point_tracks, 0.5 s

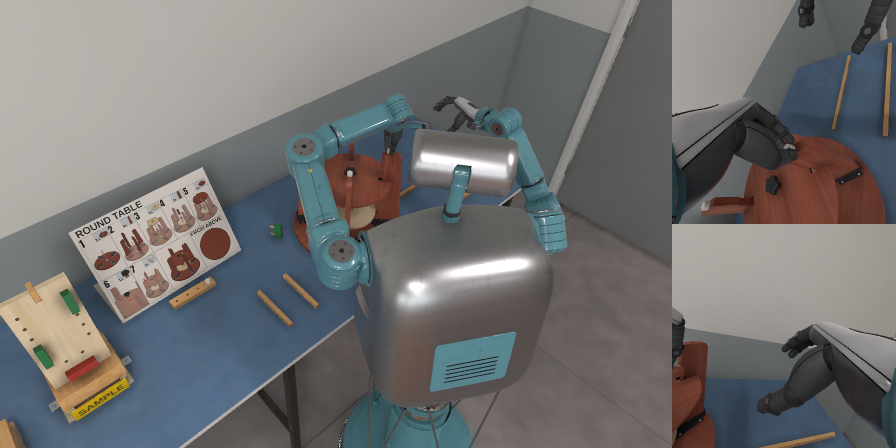R 327 -320 1538, -60 31 74, -13 -95 29, 81, tips 15 -2 124, 21 95 126, 4 94 125. L 168 -229 1508, -1 72 69, 4 69 -72, 8, tips 15 -35 124, 21 -57 125, 5 -59 125. Base. Camera 1216, 2 -72 -70
0: (471.2, 101.2, 1.450)
1: (443.3, 134.7, 1.523)
2: (437.1, 105.8, 1.553)
3: (0.015, -0.002, 0.124)
4: (0.021, 0.095, 0.126)
5: (0.004, 0.094, 0.125)
10: (393.9, 113.3, 1.425)
11: (390.7, 150.4, 1.498)
12: (389.6, 145.0, 1.518)
13: (0.015, -0.035, 0.124)
14: (0.021, -0.057, 0.125)
15: (0.005, -0.059, 0.125)
base: (0.000, 0.000, 0.000)

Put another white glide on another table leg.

0: (471.2, 101.2, 1.450)
1: (443.3, 134.7, 1.523)
2: (437.0, 105.9, 1.553)
5: (0.004, 0.095, 0.125)
10: (393.8, 113.3, 1.425)
11: (390.8, 151.0, 1.496)
12: (389.4, 144.3, 1.521)
13: (0.015, -0.031, 0.125)
14: (0.021, -0.060, 0.126)
15: (0.004, -0.062, 0.125)
